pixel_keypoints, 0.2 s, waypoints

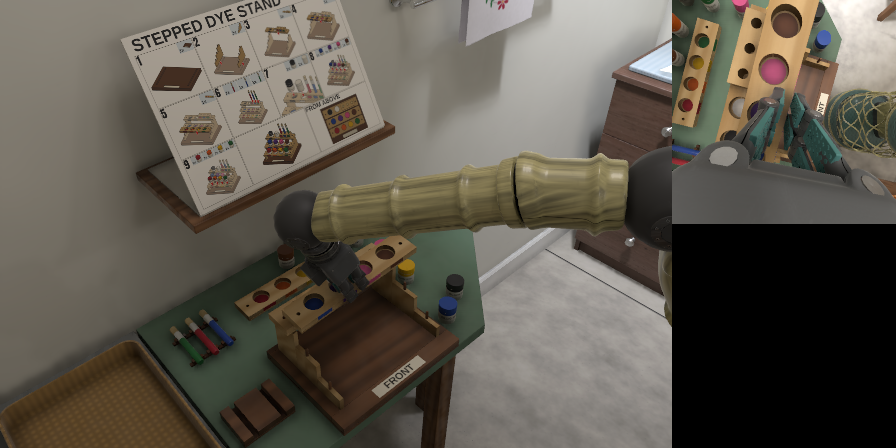R 27 106 1102, 33 49 81, 65 51 -57, 12. Base. Camera 976, -4 -77 -63

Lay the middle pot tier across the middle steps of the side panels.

R500576518518618511526628516 B500500500
